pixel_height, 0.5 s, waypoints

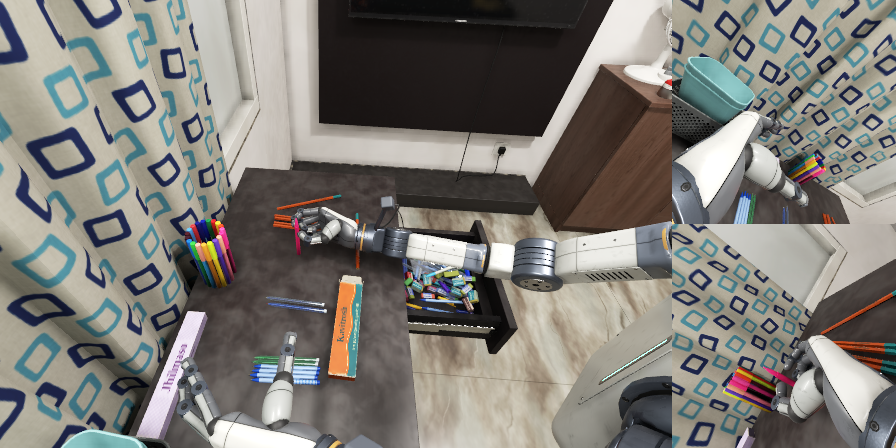R -75 514 487, -91 -2 -42, -42 5 90, 10, tips 18 29 106, 17 65 108, 7 43 74, -10 40 65, -21 39 59. L -100 393 168, -30 14 94, 95 -1 30, 96, tips 15 12 123, 21 -106 124, 4 -106 125, -13 -107 122, -28 -104 102. Camera 591, 2 71 70, 100 -3 0

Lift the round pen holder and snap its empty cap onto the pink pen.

R303224082501500498503t500497500i500502499m500500500r500501500l500500501 L242325200498496499500
